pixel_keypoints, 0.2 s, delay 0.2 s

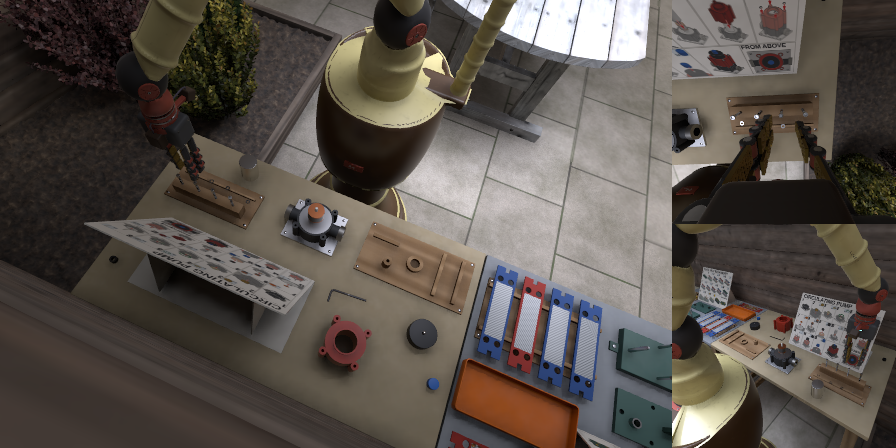R -358 -140 917, -7 42 90, -92 -39 11, 36. Base. Camera 1756, 8 -42 -91

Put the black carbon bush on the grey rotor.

R286387506316438505296425505 B500500500
